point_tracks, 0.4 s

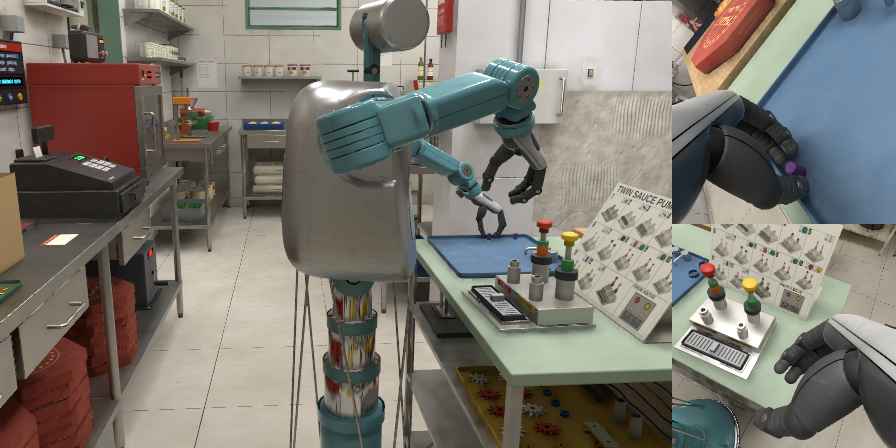R 302 -63 1110, -36 71 61, 93 29 21, 40, tips 15 19 125, 21 74 125, 4 74 125. L 517 30 2046, 0 97 23, -98 -4 17, 24, tips 15 -28 124, 24 -67 125, 6 -67 125. Base. Camera 529, 0 -97 -23
0: (537.3, 136.2, 1.036)
1: (486.0, 183.5, 1.103)
2: (514.9, 193.5, 1.116)
3: (0.015, 0.019, 0.125)
4: (0.021, 0.074, 0.125)
5: (0.004, 0.074, 0.125)
10: (490.7, 197.0, 2.019)
11: (481.8, 231.8, 2.050)
12: (495.2, 232.4, 2.042)
13: (0.015, -0.028, 0.124)
14: (0.024, -0.067, 0.125)
15: (0.006, -0.067, 0.125)
base: (0.000, 0.000, 0.000)

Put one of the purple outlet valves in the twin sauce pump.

0: (537.4, 136.3, 1.036)
1: (486.1, 183.5, 1.103)
2: (515.0, 193.5, 1.116)
5: (0.004, 0.074, 0.124)
10: (490.6, 196.9, 2.019)
11: (483.4, 231.8, 2.049)
12: (493.5, 232.2, 2.044)
13: (0.015, -0.032, 0.124)
14: (0.024, -0.060, 0.125)
15: (0.006, -0.060, 0.125)
